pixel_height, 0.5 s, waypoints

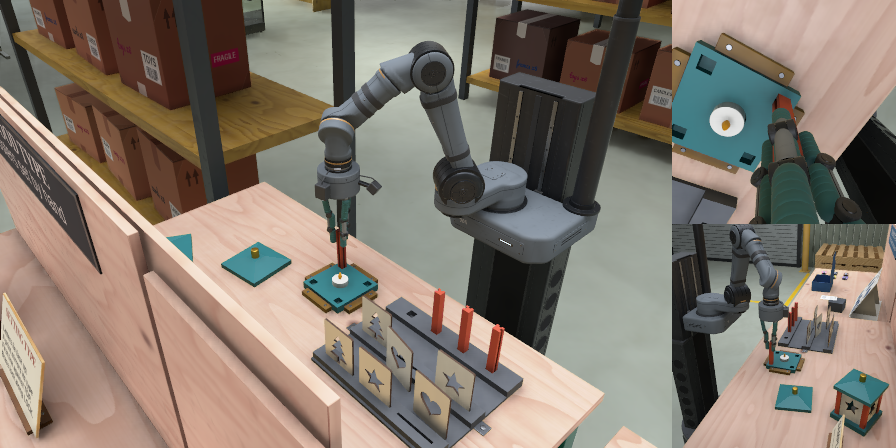R -9 805 1182, 0 100 0, -38 0 93, 21. Base. Camera 914, -1 54 84, 100 3 0

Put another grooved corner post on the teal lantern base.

R340235115500500499509 B500500500
